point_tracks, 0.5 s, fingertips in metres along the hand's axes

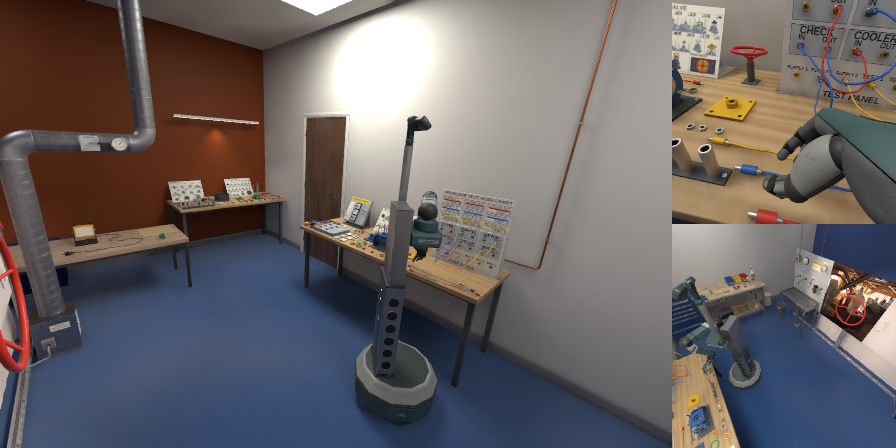R 610 278 2147, -37 63 69, 84 -10 54, 14, tips 15 27 125, 16 67 125, 6 44 74. Base. Camera 1711, 5 -96 -28
0: (423.6, 250.5, 2.065)
1: (413.0, 259.6, 2.138)
2: (416.0, 258.9, 2.156)
3 thumb: (0.015, 0.027, 0.125)
4 index: (0.016, 0.067, 0.125)
5 middle: (0.006, 0.044, 0.074)
base: (0.000, 0.000, 0.000)

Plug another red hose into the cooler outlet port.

0: (422.2, 257.3, 2.011)
1: (411.1, 266.3, 2.084)
2: (414.2, 265.5, 2.103)
4 index: (0.016, 0.067, 0.126)
